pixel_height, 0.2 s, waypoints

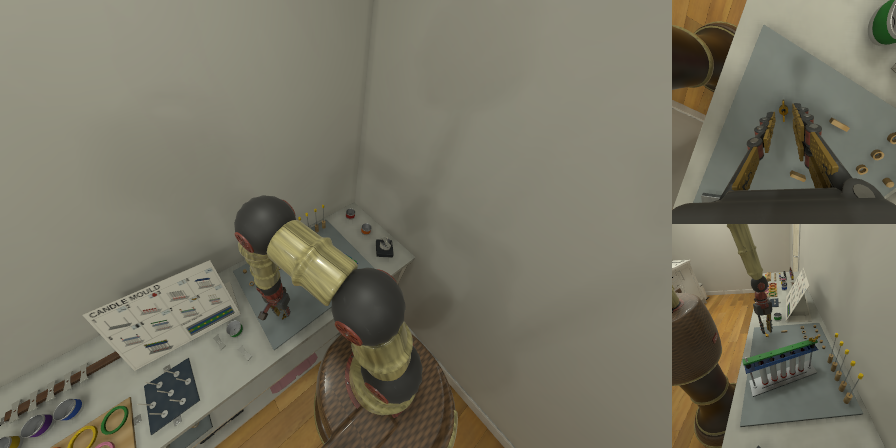R -226 991 348, 0 100 0, -93 0 37, 28. Base. Camera 1057, 0 76 65, 100 0 0

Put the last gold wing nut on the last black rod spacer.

R282311058 B500500500
